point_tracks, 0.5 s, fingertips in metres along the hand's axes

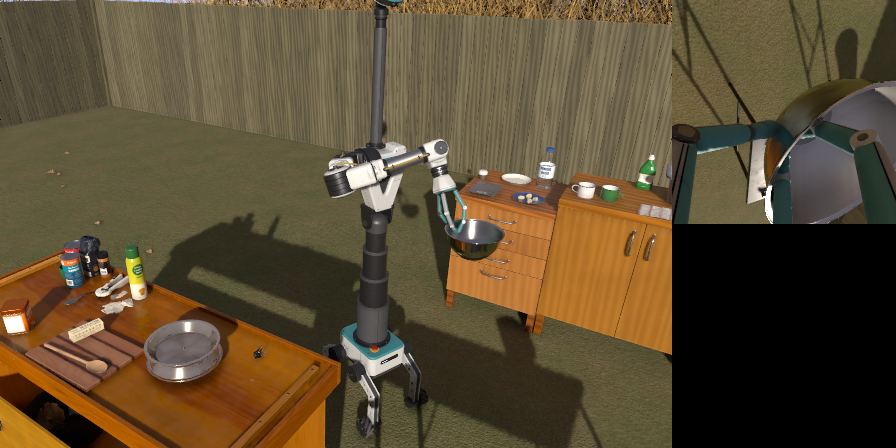R 430 23 1847, 27 96 -1, 49 -15 -86, 0, tips 0 -11 197, 4 2 199, -2 0 199. Base. Camera 2081, 1 -91 -42
0: (446.2, 197.2, 1.848)
1: (453.6, 229.9, 1.856)
2: (457.4, 229.2, 1.838)
3 thumb: (0.000, -0.011, 0.197)
4 index: (0.004, 0.002, 0.199)
5 middle: (-0.002, 0.000, 0.199)
base: (0.000, 0.000, 0.000)

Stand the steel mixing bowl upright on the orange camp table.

0: (446.6, 197.2, 1.848)
1: (449.4, 230.8, 1.876)
2: (462.5, 228.1, 1.818)
3 thumb: (0.000, 0.013, 0.187)
4 index: (-0.031, -0.016, 0.178)
5 middle: (0.040, -0.013, 0.174)
base: (-0.023, -0.006, -0.050)
